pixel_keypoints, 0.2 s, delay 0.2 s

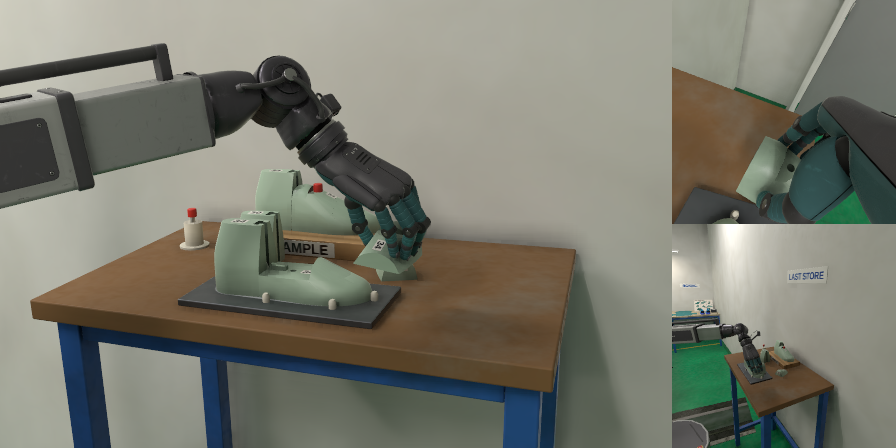R 70 18 906, 19 85 49, 87 9 -49, 49, tips 16 14 122, 21 77 123, 4 79 123, -13 77 119, -27 71 108. Base. Camera 360, -3 -97 -26

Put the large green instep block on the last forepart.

R528381508515509500558509524t501520495i500486498m500492498r500498500l500500500 B500500500
